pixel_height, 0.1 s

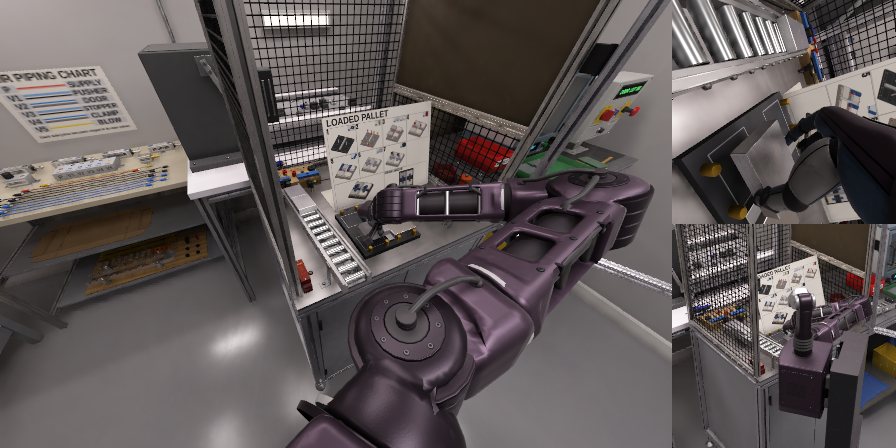R 105 441 460, 34 91 24, -59 0 81, 36, tips 15 7 105, 14 73 105, 5 38 53, -8 36 47, -18 35 43. Base. Head -60 43. Camera 513, 0 68 73, 100 0 0

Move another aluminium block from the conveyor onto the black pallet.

R372227065500500499485t502534492i502465492m500500500r500499500l500500500 B500500500
